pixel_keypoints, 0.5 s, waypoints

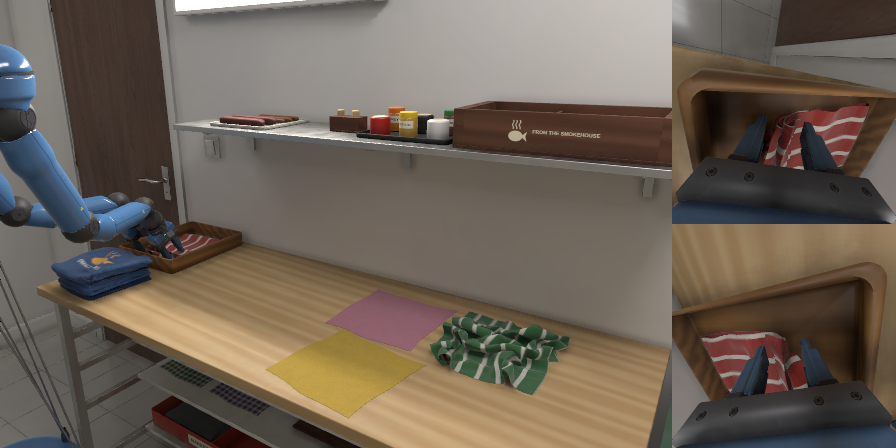R -583 109 1974, 29 73 63, -49 67 -56, 46. L -704 89 2054, 28 73 63, 50 -67 55, 48. Base. Camera 724, -2 -95 -30

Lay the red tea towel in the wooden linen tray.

R323491496346516497332538494 L298483496321507498307529494 B500500500
